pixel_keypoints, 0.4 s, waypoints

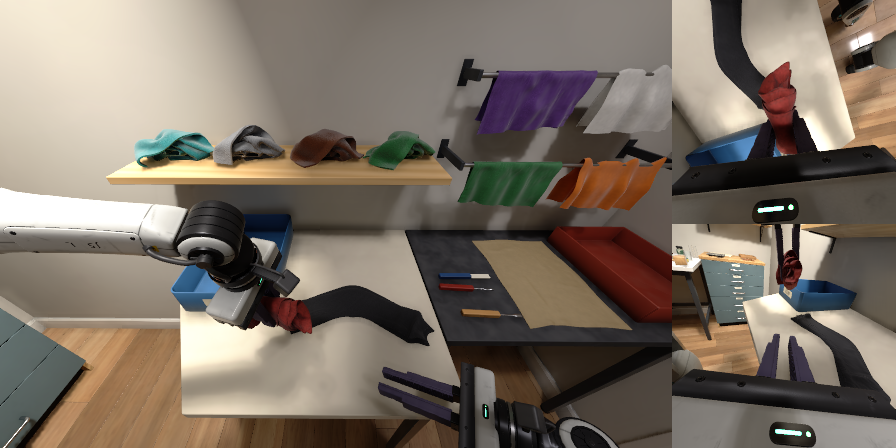R 96 295 418, -86 0 51, 43 -55 71, 17. L -128 180 457, 6 65 76, -26 74 -62, 27. Base. Head 0 38. Camera 577, 0 -79 -61

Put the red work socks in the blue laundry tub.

R623775499548750500553719500 L386568564408615575415588558
